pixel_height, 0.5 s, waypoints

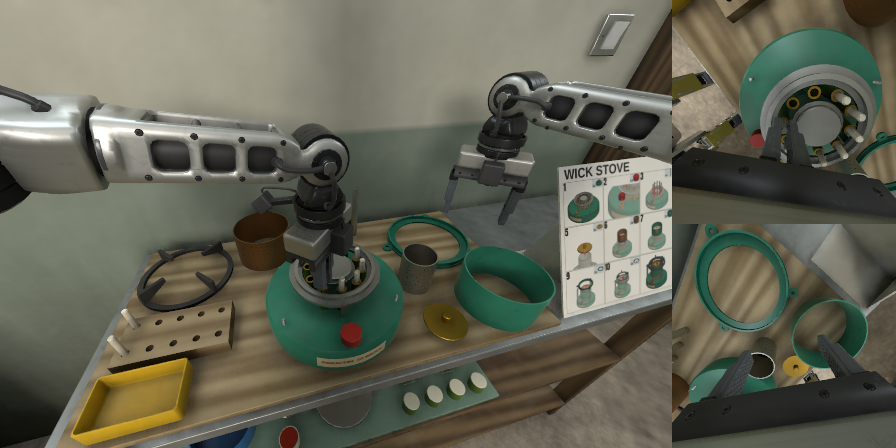R 274 270 427, 0 100 0, 89 0 -45, 90. L -22 314 291, 0 100 0, 46 0 89, 9. Base. Camera 453, 0 58 82, 100 0 0

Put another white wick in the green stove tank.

R473211183 L322277140500500500515 B500500500
